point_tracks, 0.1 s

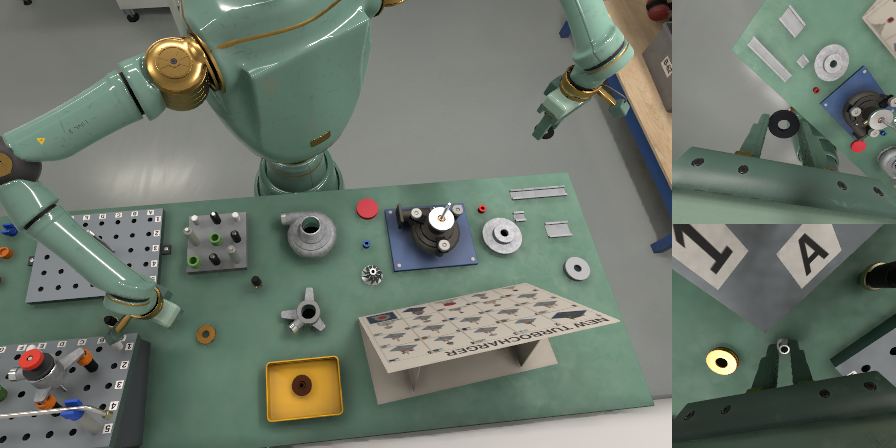R -385 214 988, -2 42 91, -91 -38 16, 17. L 459 -209 939, -2 41 91, -81 53 -26, 40. Base. Camera 1014, 1 -42 -91
0: (147.2, 303.4, 0.878)
1: (173.9, 319.7, 0.985)
2: (160.4, 313.0, 0.991)
10: (574.5, 88.6, 0.830)
11: (536.2, 133.6, 0.931)
12: (555.1, 120.4, 0.947)
base: (0.000, 0.000, 0.000)

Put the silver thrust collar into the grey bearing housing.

0: (147.7, 303.6, 0.883)
1: (174.4, 320.0, 0.989)
2: (160.9, 313.3, 0.995)
10: (574.4, 88.5, 0.830)
11: (538.1, 132.3, 0.933)
12: (553.3, 121.7, 0.945)
